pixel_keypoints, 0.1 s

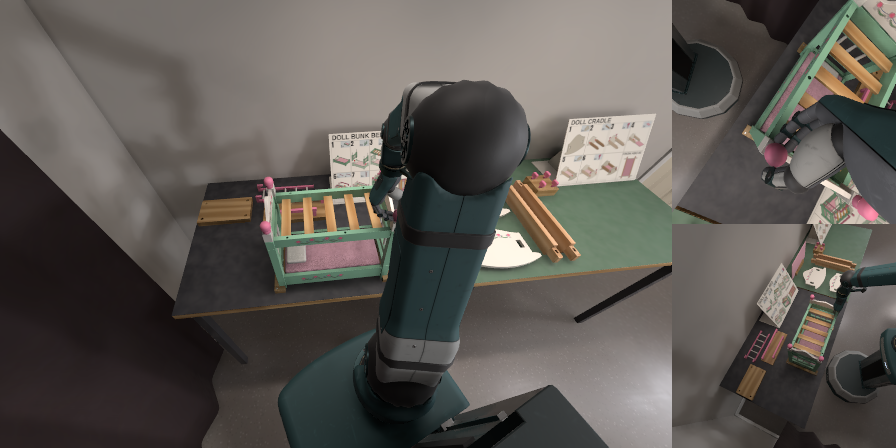R 167 -32 746, 60 52 60, -80 37 48, 33, tips 15 22 124, 22 71 126, 3 70 126. Base. Camera 895, 0 -64 -77

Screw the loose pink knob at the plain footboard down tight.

R542457462568471507553492488t500500500m500500500 B500500500
